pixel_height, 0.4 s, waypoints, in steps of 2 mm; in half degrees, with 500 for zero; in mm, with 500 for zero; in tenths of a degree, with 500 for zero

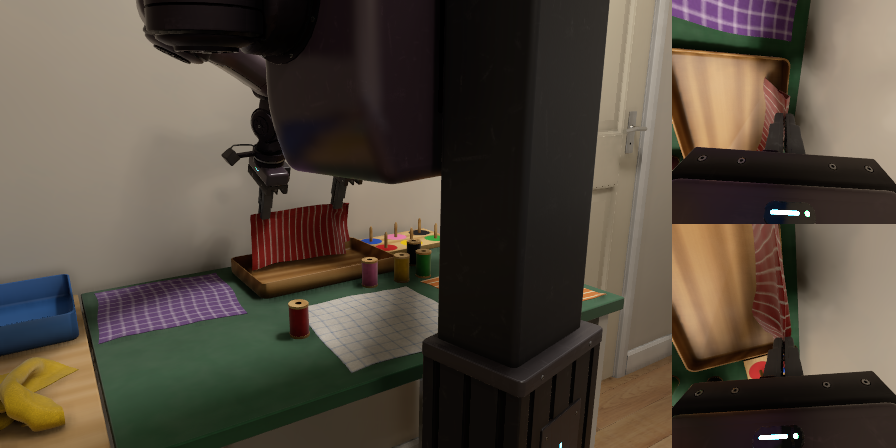R -5 246 1206, -17 94 29, -46 -34 82, 2. L -163 246 1118, -17 94 29, -46 -34 82, 2. Base. Camera 1164, -1 24 97, 100 2 0

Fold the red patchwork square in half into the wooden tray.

R334203457500500500498 L262212457500500500498 B500500500
